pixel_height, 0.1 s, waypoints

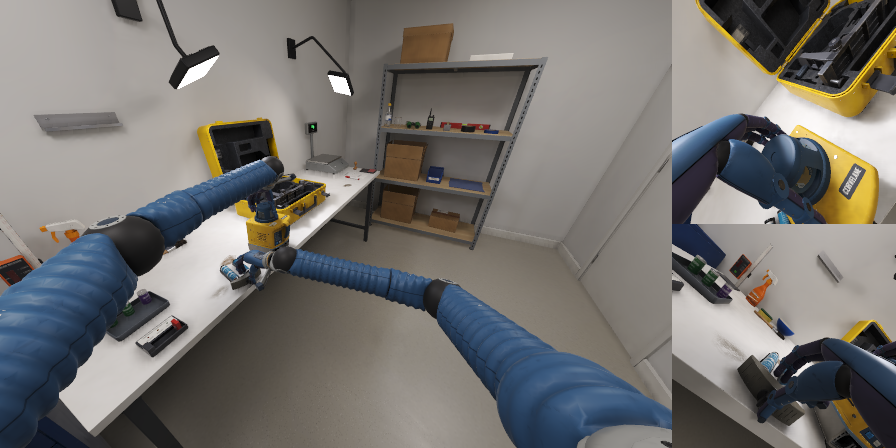R -324 596 645, -41 88 23, -77 -47 43, 46, tips 15 11 144, 24 72 142, 6 72 142, -9 32 71. L -292 437 864, 1 100 0, 78 0 -62, 114, tips 15 22 140, 23 -106 142, 6 -106 142, -10 -107 137. Camera 624, 1 49 87, 100 -1 0

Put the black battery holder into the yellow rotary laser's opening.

R248275028500499500492t500505500i500495500m500495500r500500500 L266212188499501501493t500495501i500504500m500505500r500505500
